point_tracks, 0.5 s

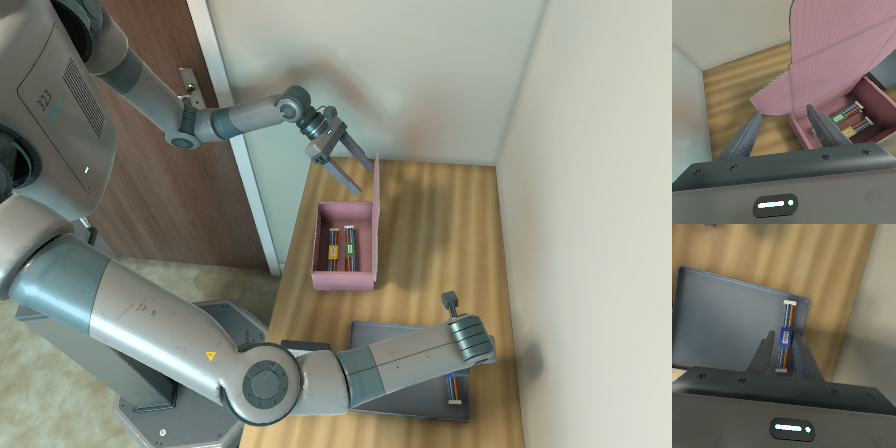R 243 289 965, 13 39 91, 99 -4 -12, 34. L 69 -123 1188, 67 65 36, -40 72 -56, 84. Base. Camera 1794, -5 -62 -78
0: (455.3, 350.7, 0.856)
1: (436.0, 358.1, 0.969)
2: (461.8, 357.9, 0.962)
10: (330.8, 143.8, 1.145)
11: (353.8, 189.9, 1.159)
12: (368.4, 163.7, 1.218)
base: (0.000, 0.000, 0.000)

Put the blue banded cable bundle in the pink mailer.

0: (458.8, 351.9, 0.855)
1: (439.8, 359.5, 0.968)
2: (465.7, 359.2, 0.961)
10: (330.6, 143.8, 1.145)
11: (353.7, 189.9, 1.159)
12: (368.3, 163.7, 1.217)
